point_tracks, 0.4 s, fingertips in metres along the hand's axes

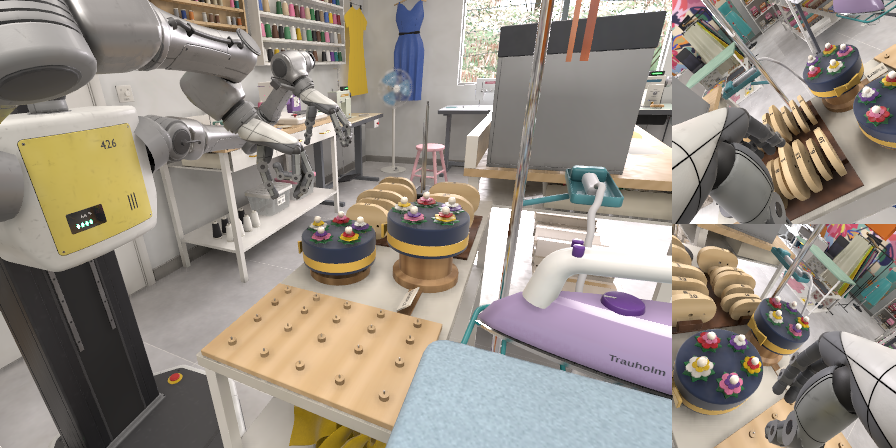R -100 -66 724, 5 92 39, 100 -7 3, 28, tips 15 28 135, 26 73 136, 7 73 136, -11 43 71. L -31 -238 1048, 5 92 38, -93 -10 36, 104, tips 9 10 133, 25 -112 135, 6 -113 135, -11 -113 131. Base. Camera 452, -5 -92 -38
0: (278.0, 128.1, 0.678)
1: (272.7, 190.6, 0.723)
2: (297.0, 188.9, 0.725)
3 thumb: (0.015, 0.028, 0.135)
4 index: (0.026, 0.073, 0.136)
5 middle: (0.007, 0.073, 0.136)
6 ring: (-0.011, 0.043, 0.071)
10: (321.5, 96.4, 1.002)
11: (304.8, 140.0, 1.070)
12: (344.2, 140.9, 1.026)
13 thumb: (0.009, 0.010, 0.133)
14 index: (0.025, -0.112, 0.135)
15 middle: (0.006, -0.113, 0.135)
16 ring: (-0.011, -0.113, 0.131)
base: (0.000, 0.000, 0.000)

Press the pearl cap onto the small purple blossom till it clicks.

0: (269.1, 130.2, 0.663)
1: (263.8, 193.8, 0.708)
2: (288.6, 192.3, 0.709)
10: (321.6, 96.5, 1.003)
11: (304.9, 140.1, 1.071)
12: (344.3, 140.9, 1.027)
